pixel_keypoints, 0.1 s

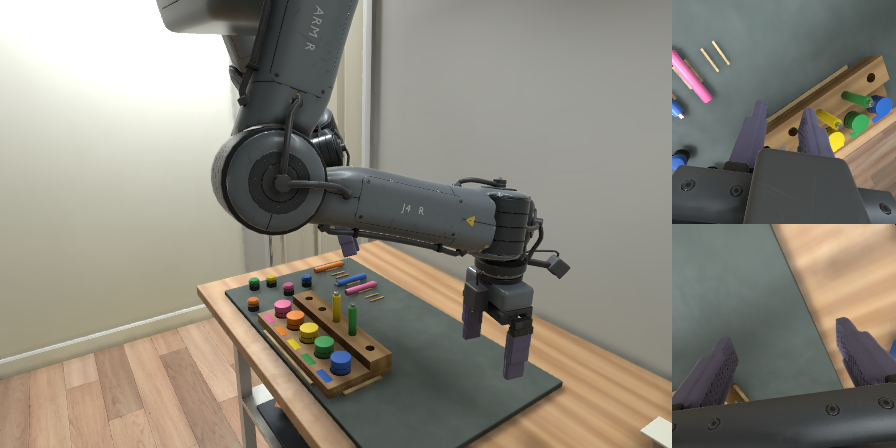R 236 190 679, 3 94 33, 29 31 -91, 94. L 31 52 947, 27 96 8, -17 13 -98, 33. Base. Camera 527, -1 -95 -32

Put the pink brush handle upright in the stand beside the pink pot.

R660578500 L513446527520530534518524533 B500500500
